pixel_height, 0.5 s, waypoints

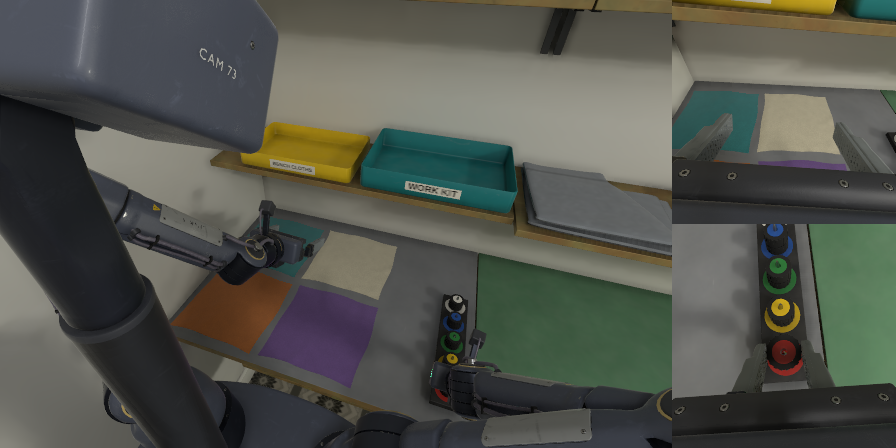R 265 732 389, 19 82 54, 94 0 -33, 37. L -87 536 630, 35 44 83, 92 0 -38, 110. Base. Camera 819, 1 62 78, 100 -1 0

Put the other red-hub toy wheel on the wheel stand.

R452377083500500500491 L296235283500500500500 B500500500
